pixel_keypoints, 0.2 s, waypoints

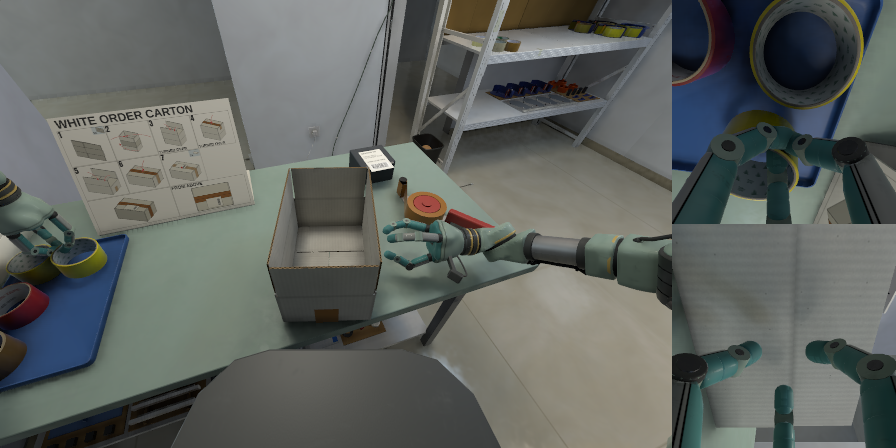R 122 38 587, -100 -1 0, 1 -96 -28, 44, tips 0 -30 147, 26 15 146, -26 15 147. L -638 55 617, -1 69 72, -86 -38 36, 0, tips 0 6 143, 6 5 141, -1 -8 143. Base. Head 0 46. Camera 552, 0 -69 -72

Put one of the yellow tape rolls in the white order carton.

R608525500553544499555503499t500500500i500500500m500500500 L168441410212501431222514415t500481487i473507480m521523477 B500500500 E501500
